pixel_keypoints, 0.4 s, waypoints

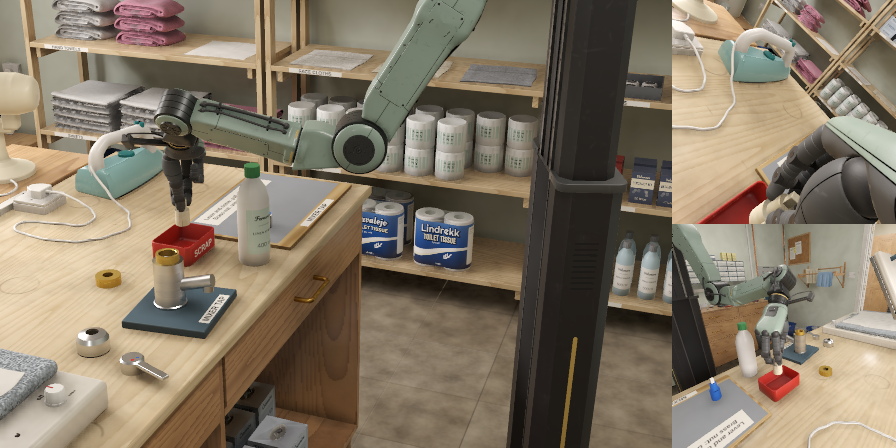R -319 -48 1954, 0 91 42, -6 -42 91, 8, tips 19 43 148, 32 70 150, 8 72 149, -14 51 67. Camera 850, 1 -92 -40

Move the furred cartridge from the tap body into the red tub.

R342399504345483506347477502t504526489i497486494m499488494r500500500
